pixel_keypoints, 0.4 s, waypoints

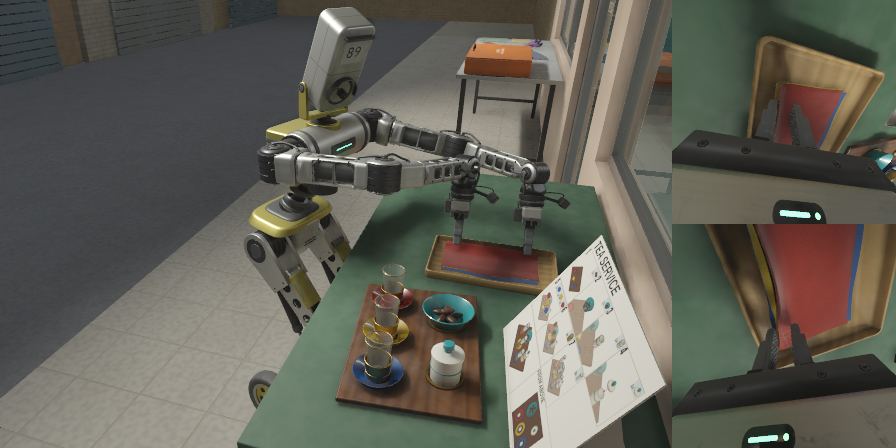R 345 44 1498, -6 97 23, -30 21 -93, 20. L 525 70 1446, -3 99 15, -29 14 -95, 20. Base. Camera 755, 0 -89 -45

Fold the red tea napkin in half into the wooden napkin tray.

R625456500620515500619520500 L693468499689535500690531500 B500500500
